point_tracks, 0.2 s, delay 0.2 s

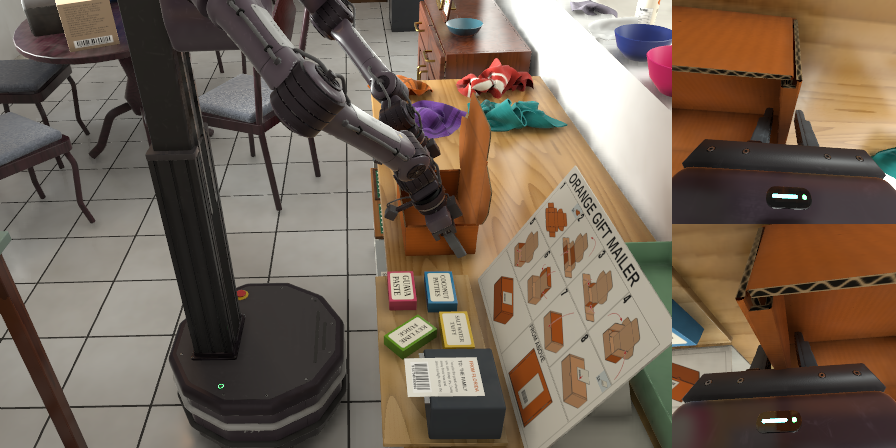R 263 48 1315, 52 72 47, 3 -56 83, 30. L 251 -98 1498, 54 70 48, 2 -57 82, 30. Base. Camera 1560, -4 -82 -57
0: (432.5, 204.4, 1.259)
1: (458.9, 252.1, 1.294)
2: (455.8, 238.5, 1.335)
10: (414.1, 146.0, 1.441)
11: (436.1, 177.9, 1.519)
12: (438.6, 188.5, 1.477)
base: (0.000, 0.000, 0.000)

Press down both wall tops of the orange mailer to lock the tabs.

0: (430.6, 208.0, 1.275)
1: (458.1, 256.5, 1.301)
2: (455.9, 244.1, 1.343)
10: (420.9, 147.2, 1.441)
11: (443.3, 181.5, 1.509)
12: (444.6, 187.3, 1.487)
base: (0.000, 0.000, 0.001)
